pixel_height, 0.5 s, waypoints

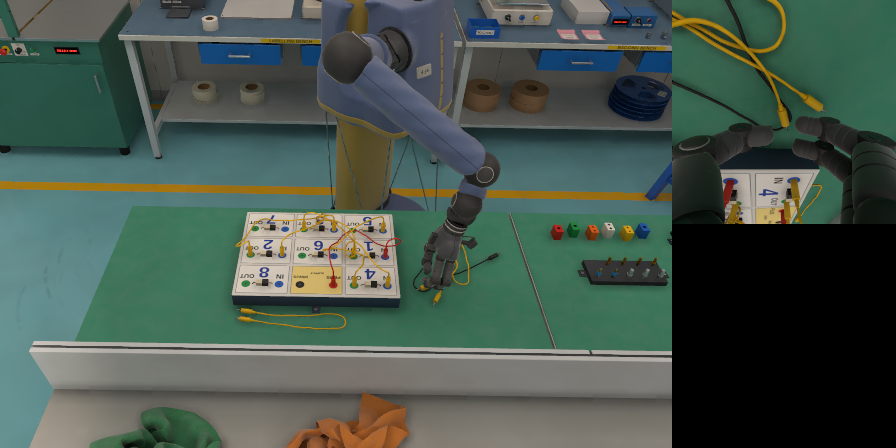R 278 1149 1008, -26 96 -11, 6 -10 -99, 23, tips 0 -23 158, 15 22 160, -15 21 160. Base. Camera 1194, 1 68 73, 100 -2 0

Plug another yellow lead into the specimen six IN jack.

R427277042500500499499t500499500i500500500m500500500
